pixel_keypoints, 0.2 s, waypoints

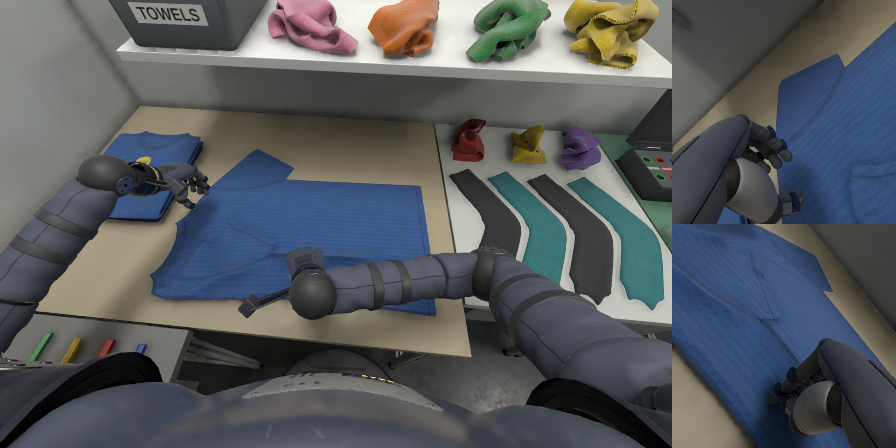R -79 130 606, 0 54 84, -30 -80 51, 0, tips 11 50 118, 22 46 124, 1 53 127, -12 51 122, -27 53 109. L -346 -65 652, 0 51 86, -20 84 -50, 32, tips 15 -23 124, 21 -70 125, 4 -70 126, -12 -71 122, -27 -73 110. Base. Head 3 57. Camera 600, 0 -54 -84

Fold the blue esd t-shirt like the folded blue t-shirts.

R459550503466589503465577503t505522488i498487494m504485493r500496500l500496500 L345398527364461523373434526t499500499i500500500m500500500r500500500l500500500 B500500500
